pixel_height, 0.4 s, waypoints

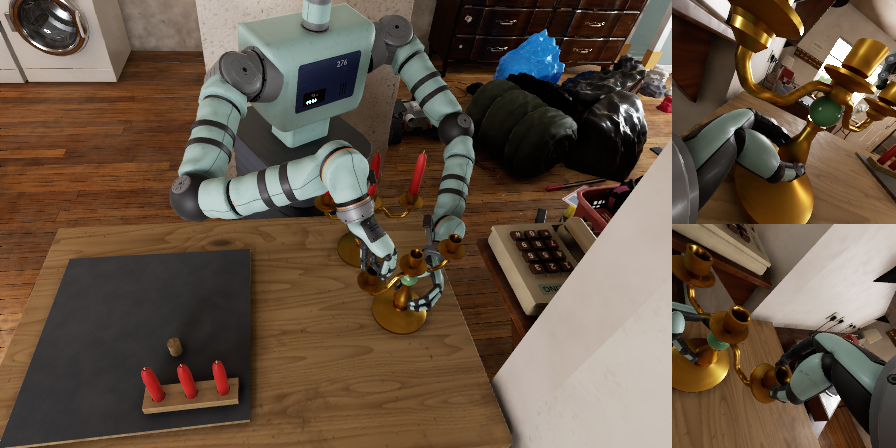R 114 602 486, 0 100 -5, 67 -4 -74, 13, tips 7 22 105, 17 56 106, 5 38 58. L 204 737 532, -85 26 -47, -49 -1 87, 31, tips 13 -16 105, 18 -58 105, 4 -60 106. Base. Camera 790, 5 71 71, 100 -7 0

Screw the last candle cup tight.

R373270188499501500502t508497500i495504500m500500499 L405295051500500500485t498480495i500512497m500508497
